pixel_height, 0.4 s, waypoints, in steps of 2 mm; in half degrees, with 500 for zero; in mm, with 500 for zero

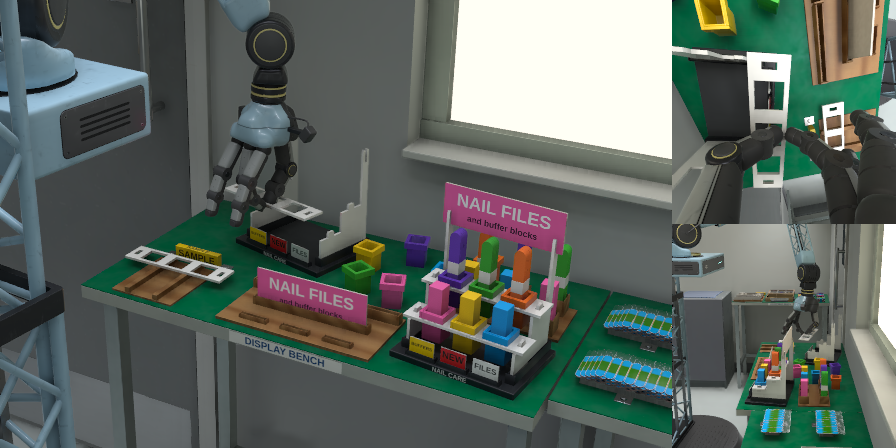R -107 702 1680, -4 100 -4, -66 -6 -75, 0, tips 0 -13 175, 30 95 176, 0 10 177, -30 95 176. Camera 1605, 1 41 91, 100 -2 0

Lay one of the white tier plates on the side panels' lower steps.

R286203440500500499500t500513495i500499500m500481491r500500500
